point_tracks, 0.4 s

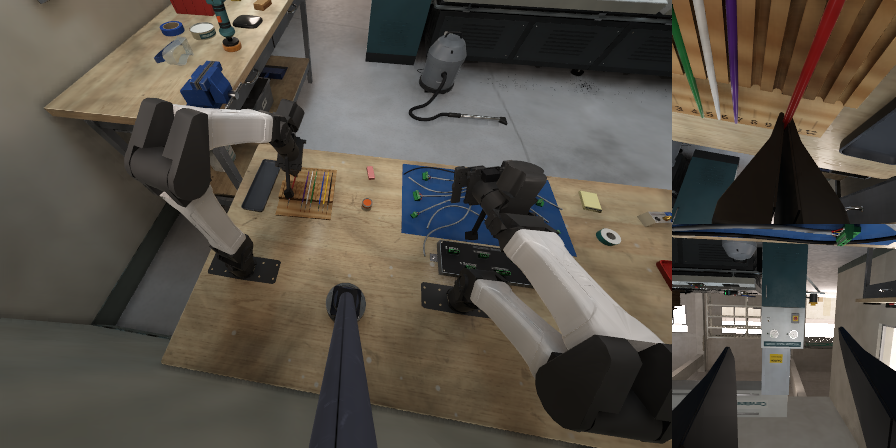R 375 -107 634, 10 -62 78, -98 9 20, 75. L -136 -166 758, 6 6 100, -99 -9 7, 2. Camera 625, 0 -48 -88
0: (485.3, 209.6, 0.541)
1: (486.2, 183.1, 0.624)
2: (449.5, 187.2, 0.643)
10: (284.4, 162.2, 0.638)
11: (291.5, 173.6, 0.759)
12: (297.9, 174.1, 0.757)

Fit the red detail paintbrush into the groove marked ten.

10: (284.5, 163.0, 0.641)
11: (291.7, 174.0, 0.762)
12: (297.5, 174.4, 0.760)
